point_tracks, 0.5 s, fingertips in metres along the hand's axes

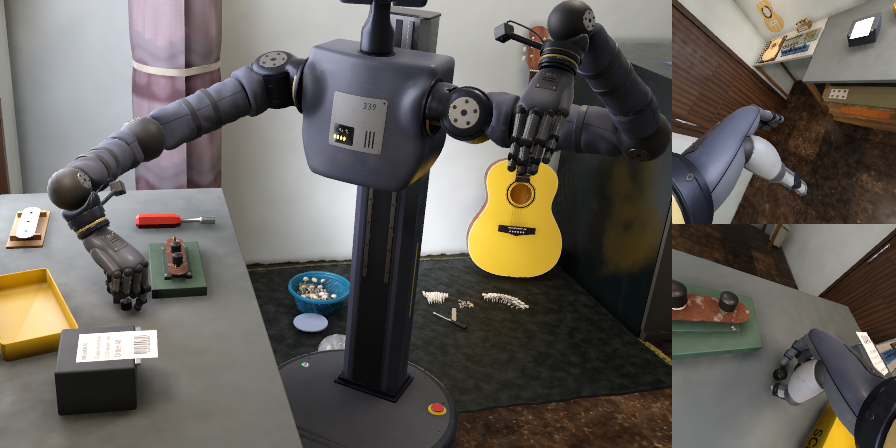R -370 137 1442, -6 91 40, 89 23 -38, 19, tips 16 22 124, 15 67 125, 6 44 65, -10 42 57, -22 41 52. L 301 -109 1280, -6 91 40, 45 -33 83, 96, tips 15 12 123, 21 -106 124, 4 -106 125, -13 -107 122, -28 -104 102. Camera 740, 6 -91 -40
0: (124.6, 238.8, 1.394)
1: (118.9, 296.8, 1.449)
2: (136.1, 302.6, 1.435)
3 thumb: (0.016, 0.022, 0.124)
4 index: (0.015, 0.067, 0.125)
5 middle: (0.006, 0.044, 0.065)
6 ring: (-0.010, 0.042, 0.057)
7 little: (-0.022, 0.041, 0.052)
10: (537.1, 79.3, 1.232)
11: (533.9, 144.7, 1.328)
12: (515.2, 164.0, 1.232)
13 thumb: (0.015, 0.012, 0.123)
14 index: (0.021, -0.106, 0.124)
15 middle: (0.004, -0.106, 0.125)
16 ring: (-0.013, -0.107, 0.122)
17 little: (-0.028, -0.104, 0.102)

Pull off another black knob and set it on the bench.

0: (124.4, 235.2, 1.391)
1: (118.2, 293.3, 1.447)
2: (136.3, 299.3, 1.431)
3 thumb: (0.015, 0.023, 0.124)
4 index: (0.015, 0.072, 0.125)
5 middle: (0.006, 0.043, 0.074)
6 ring: (-0.010, 0.041, 0.064)
7 little: (-0.022, 0.039, 0.058)
10: (537.2, 79.3, 1.232)
11: (534.0, 144.7, 1.328)
12: (515.4, 164.0, 1.232)
